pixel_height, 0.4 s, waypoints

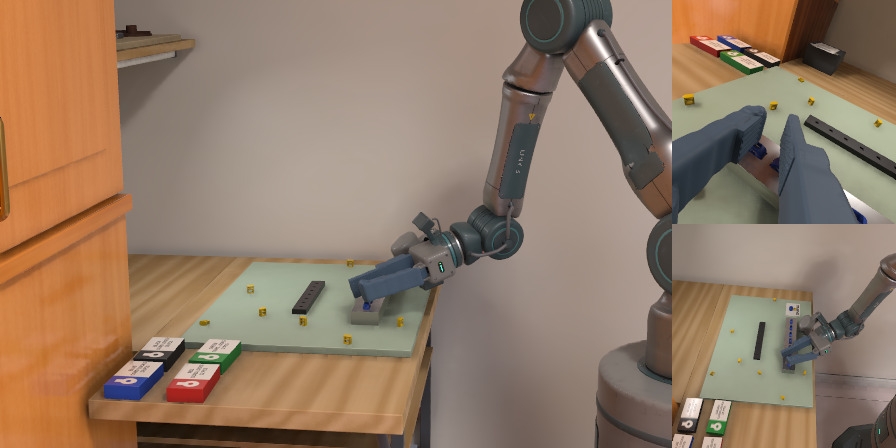R 32 474 1752, -92 31 -26, -27 1 96, 19. Base. Camera 536, 0 21 98, 100 1 0

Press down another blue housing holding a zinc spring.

R358289058500500500500 B500500500
